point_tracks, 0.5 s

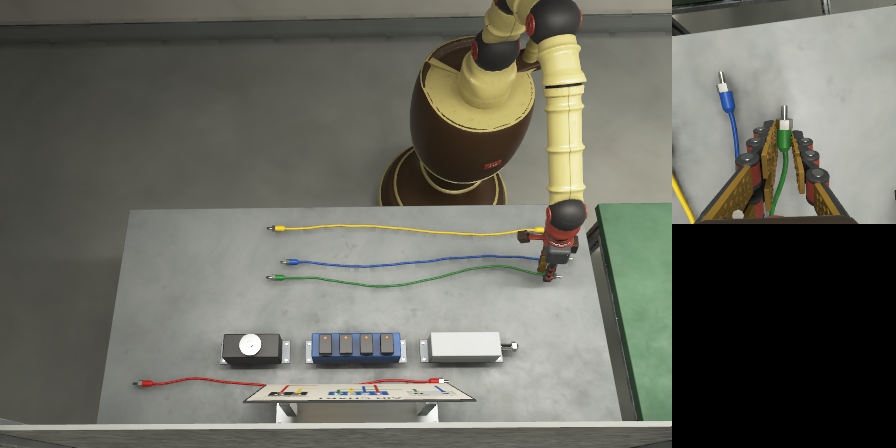R 553 126 1565, 14 54 83, -14 84 -53, 15. Base. Camera 1546, -2 -42 -91
0: (554.0, 247.9, 1.465)
1: (546.2, 265.3, 1.574)
2: (546.8, 277.2, 1.555)
base: (0.000, 0.000, 0.000)

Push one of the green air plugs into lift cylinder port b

0: (522.3, 239.8, 1.474)
1: (517.0, 275.2, 1.549)
2: (514.5, 279.5, 1.535)
